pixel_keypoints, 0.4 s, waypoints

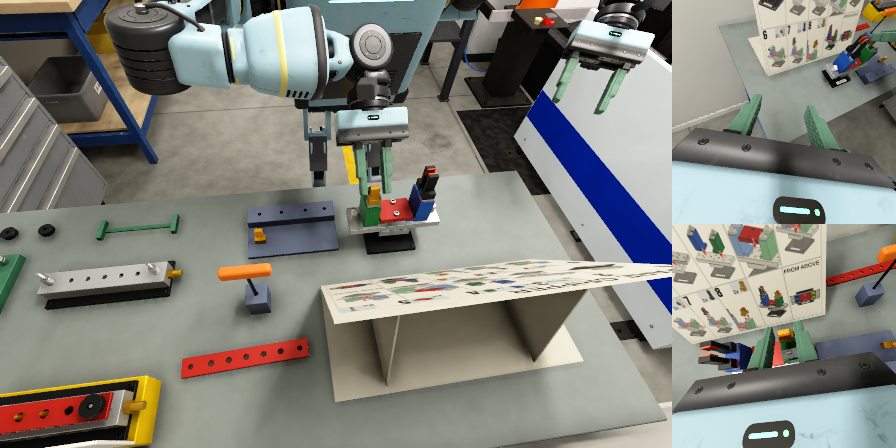R 64 -60 528, 9 99 9, -99 9 -9, 28. L 437 -221 575, -36 92 12, -89 -38 25, 60. Base. Camera 566, 2 -57 -82

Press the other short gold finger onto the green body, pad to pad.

R531323493553433492522437491 L772216500717306500765325500 B500500500
